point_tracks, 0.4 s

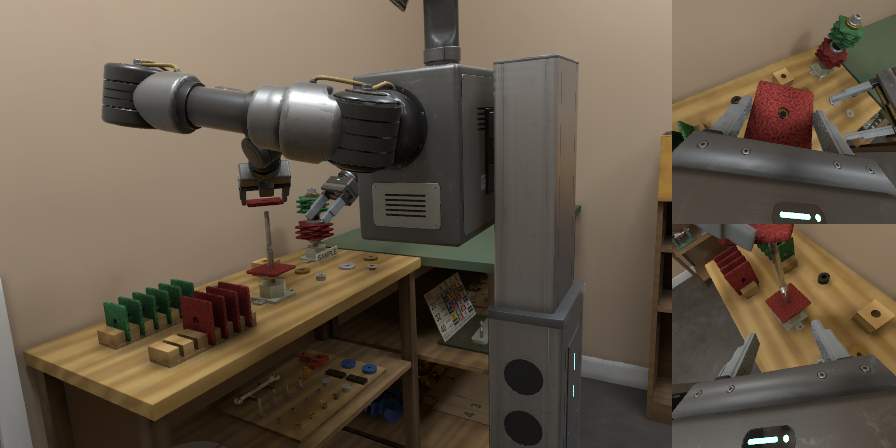R -46 -19 1329, -62 74 -25, -50 -13 85, 74. L -171 -62 1245, -13 47 87, 98 -9 19, 85. Base. Camera 418, -6 -98 -19
0: (346.0, 181.4, 1.359)
1: (326.0, 217.7, 1.289)
2: (308.5, 213.4, 1.369)
10: (263.7, 168.7, 1.140)
11: (285.2, 195.1, 1.255)
12: (240.9, 198.9, 1.235)
base: (0.000, 0.000, 0.000)

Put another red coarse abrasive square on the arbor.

0: (346.1, 181.3, 1.358)
1: (326.0, 217.7, 1.288)
2: (308.5, 213.3, 1.368)
10: (264.3, 173.4, 1.145)
11: (285.5, 199.0, 1.261)
12: (241.6, 203.1, 1.240)
